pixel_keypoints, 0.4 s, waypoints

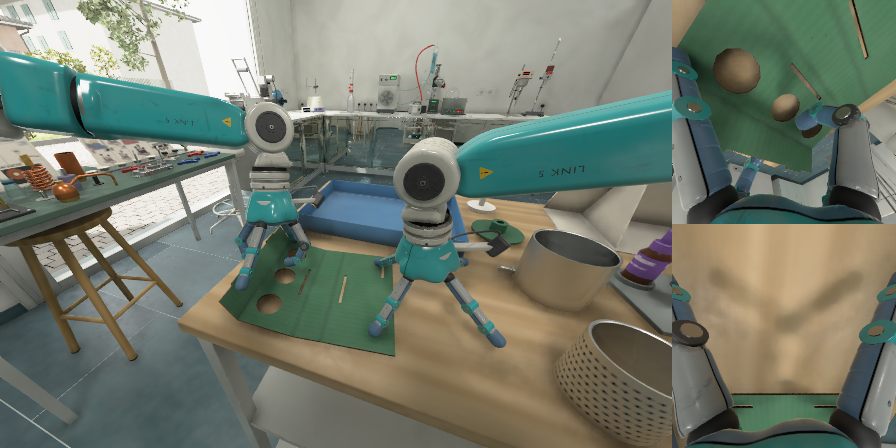R 142 125 361, 16 87 47, -82 38 -42, 126, tips 0 -105 99, 104 0 100, 0 105 99, -105 0 99. L -105 70 382, -1 98 21, 99 4 -17, 45, tips 0 25 111, 100 0 105, 0 -34 115, -96 0 109. Base. Head 13 30. Camera 288, 0 -87 -50

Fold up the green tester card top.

R585529513613586505553660509t500500500i501500499m500501499r499500498 L446465514460571506434568496t500500500i491500508m500519490r500500499 B500500500
